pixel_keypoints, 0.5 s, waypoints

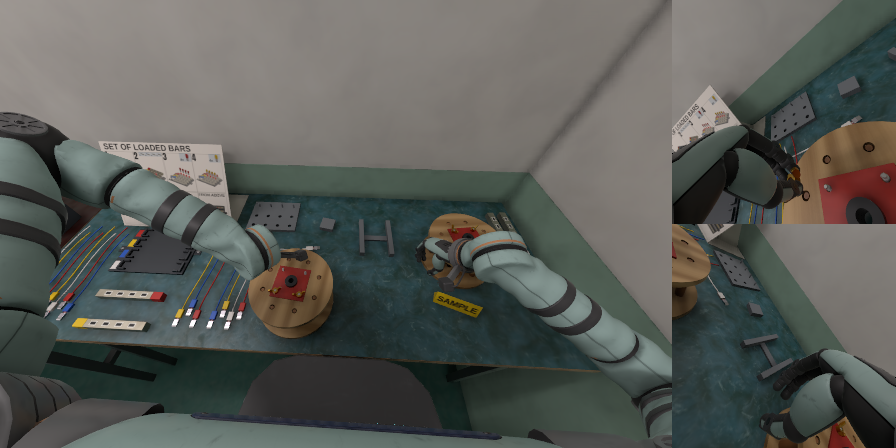R 223 101 553, 0 65 76, -29 -73 62, 26, tips 13 20 104, 20 59 105, 6 58 105. L -158 87 567, 0 65 76, 34 72 -61, 5, tips 13 -30 105, 20 -46 105, 5 -50 106. Base. Head 3 49. Camera 660, 0 -65 -76

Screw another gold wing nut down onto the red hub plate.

R608515502596573497585547505t501500500i500500500m500500500 L434514534445560533443551524t500491497i499504499m500506498 E500500
